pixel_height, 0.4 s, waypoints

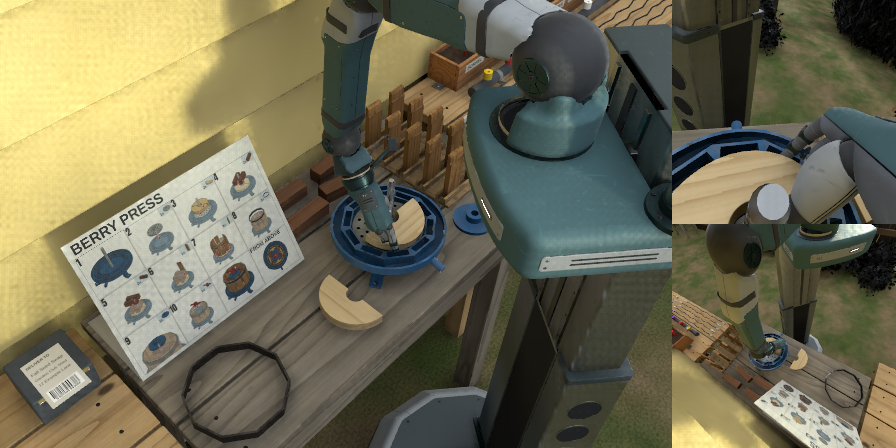R 111 1069 974, 36 91 20, 14 16 -98, 36, tips 14 12 124, 15 81 126, 6 45 63. Base. Camera 1153, 0 73 68, 100 1 0

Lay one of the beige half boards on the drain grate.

R392232085499500500506t500496500i501502500m500500500 B501500500
